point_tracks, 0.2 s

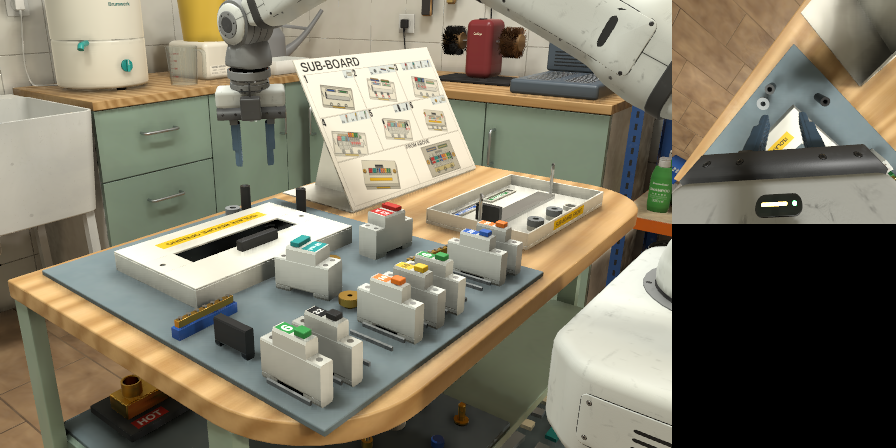R -139 -114 1084, 1 90 43, 99 -5 9, 42. Base. Camera 373, -1 -94 -34
0: (249.1, 86.8, 1.032)
1: (235.8, 157.4, 1.081)
2: (272.0, 155.8, 1.086)
base: (0.000, 0.000, 0.000)

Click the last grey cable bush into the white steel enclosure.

0: (229.3, 99.4, 1.040)
1: (217.0, 168.4, 1.091)
2: (252.9, 167.5, 1.094)
